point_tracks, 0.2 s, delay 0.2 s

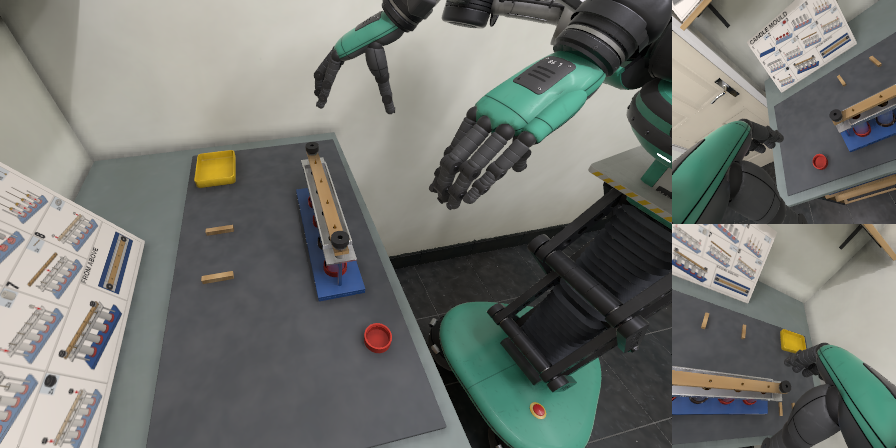R 32 -202 553, 1 69 72, -97 -17 17, 96, tips 15 -12 123, 21 106 124, 4 106 125, -13 107 122, -28 104 102. L 174 -59 393, 1 70 71, 92 -28 26, 96, tips 15 12 123, 21 -106 124, 4 -106 125, -13 -107 122, -28 -104 102. Base. Camera 551, 0 -70 -71
0: (356.9, 21.2, 0.467)
1: (388.7, 106.0, 0.543)
2: (320.9, 98.8, 0.563)
3: (0.015, -0.012, 0.123)
4: (0.021, 0.106, 0.124)
5: (0.004, 0.106, 0.125)
6: (-0.013, 0.107, 0.122)
7: (-0.028, 0.104, 0.102)
10: (520.4, 69.2, 0.307)
11: (518.5, 162.1, 0.408)
12: (439.8, 185.4, 0.377)
13: (0.015, 0.012, 0.123)
14: (0.021, -0.106, 0.124)
15: (0.004, -0.106, 0.125)
16: (-0.013, -0.107, 0.122)
17: (-0.028, -0.104, 0.102)
base: (0.000, 0.000, 0.000)

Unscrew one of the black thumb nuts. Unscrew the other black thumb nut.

0: (357.1, 20.7, 0.467)
1: (388.9, 105.6, 0.543)
2: (321.1, 98.5, 0.563)
10: (520.8, 68.2, 0.307)
11: (518.8, 161.5, 0.408)
12: (440.2, 184.7, 0.377)
base: (0.058, -0.059, -0.106)
